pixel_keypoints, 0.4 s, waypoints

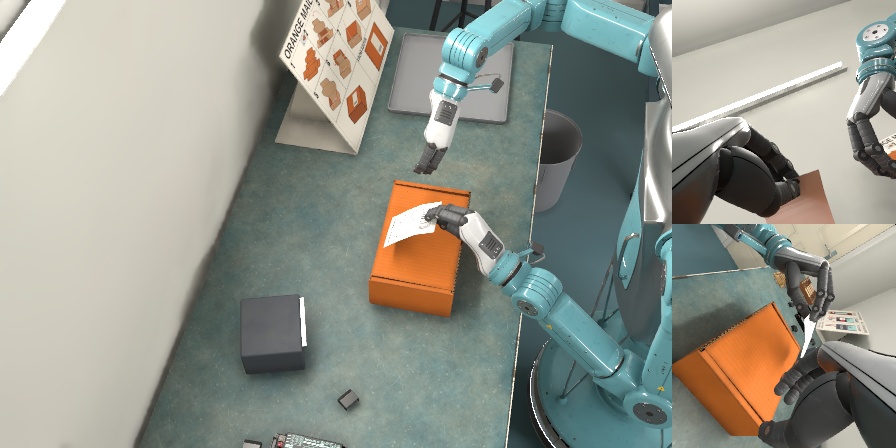R 176 -127 1527, -26 53 81, -24 78 -58, 32, tips 15 23 125, 21 70 125, 4 70 125. L 178 -14 1404, -73 -30 62, 35 61 71, 0, tips 15 -42 122, 21 -51 124, 4 -52 125. Base. Camera 2114, -5 -59 -80

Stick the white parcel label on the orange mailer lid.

R611344500591389499586414501t500500500i500500500m500500500 L656504513602478513599467513t502485494i499514494m501506497 B500500500
